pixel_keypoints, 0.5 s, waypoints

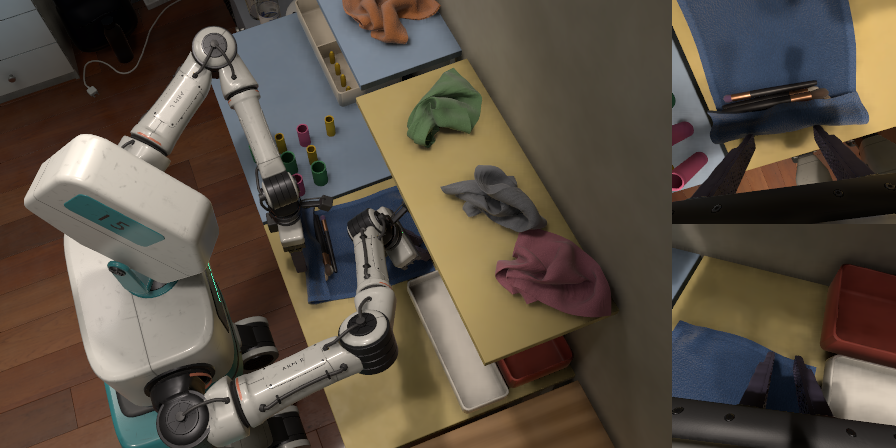R 195 55 1644, 52 19 83, 44 77 -45, 30. L -87 54 1650, 8 47 88, 19 86 -47, 90. Base. Camera 1515, -9 -47 -88

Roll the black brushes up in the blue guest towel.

R561522500579522500590548500 L463492497 B500500500
